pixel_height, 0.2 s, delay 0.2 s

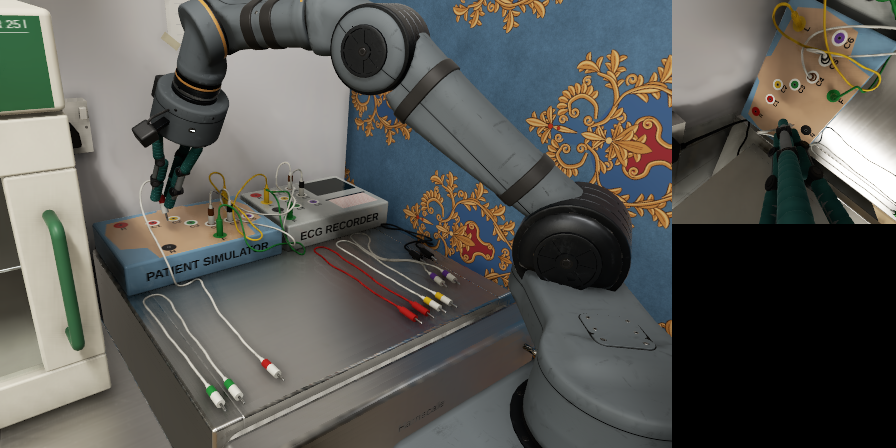R -261 316 784, -36 90 26, 89 25 37, 12. Camera 451, 2 41 91, 100 -5 0

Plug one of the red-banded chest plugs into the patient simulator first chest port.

R156191121523495524488
